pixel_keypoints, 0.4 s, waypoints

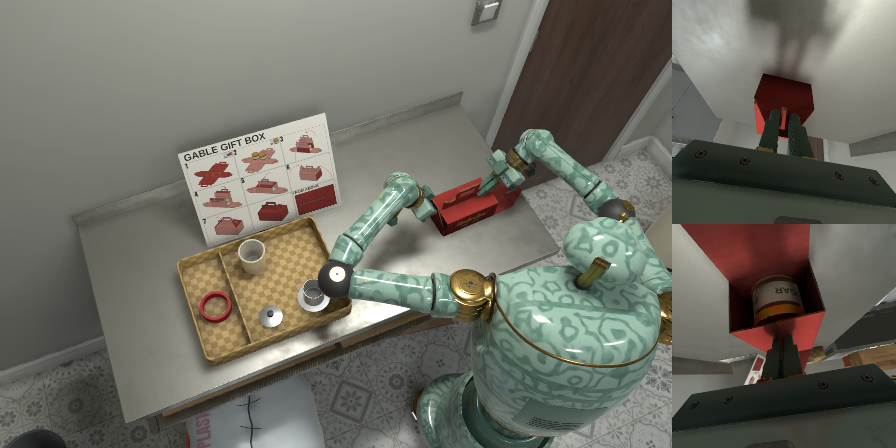R 427 -97 1784, -65 62 44, 43 78 -46, 3. L 268 -45 1720, 50 21 84, -43 -78 45, 14. Base. Camera 1561, 2 -51 -86

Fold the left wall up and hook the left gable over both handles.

R674411501641448501643453503 L588452507600461507606475507 B500500500
